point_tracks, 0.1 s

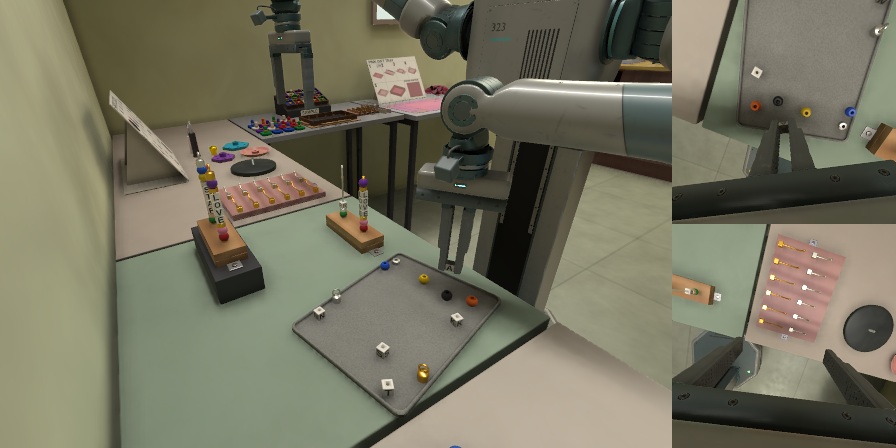R -111 -328 922, 4 88 47, -62 -35 70, 128. L 197 67 589, 4 88 47, -89 -19 42, 14. Base. Camera 400, -4 -88 -47
0: (288.9, 51.0, 0.865)
1: (309.3, 103.9, 0.870)
2: (279.6, 98.3, 0.974)
10: (459.3, 198.1, 0.532)
11: (439.8, 259.8, 0.596)
12: (460.3, 264.5, 0.582)
base: (0.000, 0.000, 0.000)

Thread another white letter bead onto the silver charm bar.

0: (288.8, 51.1, 0.865)
1: (309.2, 103.9, 0.870)
2: (279.5, 98.4, 0.974)
10: (442.0, 161.8, 0.537)
11: (426.0, 226.8, 0.601)
12: (443.1, 230.9, 0.586)
